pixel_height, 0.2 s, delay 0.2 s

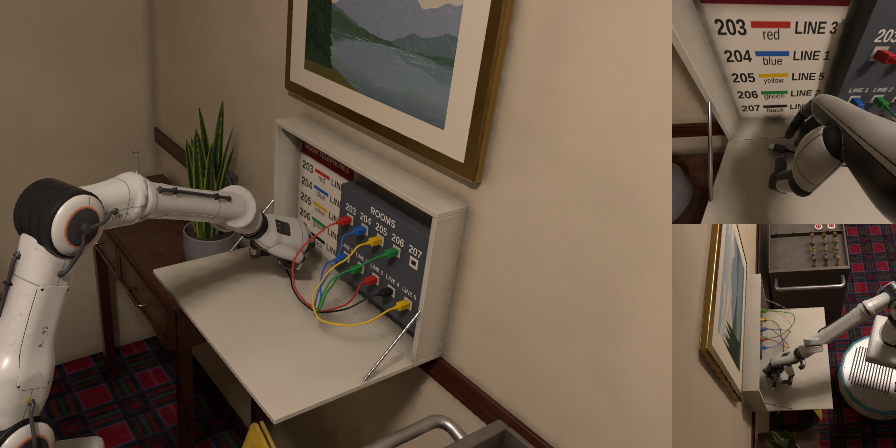R -80 784 1400, -13 84 53, 97 0 24, 23, tips 24 36 155, 24 98 156, 9 62 105, -14 57 94, -30 55 85. Base. Camera 821, 3 44 90, 100 -7 0

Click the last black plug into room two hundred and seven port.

R280258024500499500493t501505500i501495500m500500500r500500500l500500500 B500500500
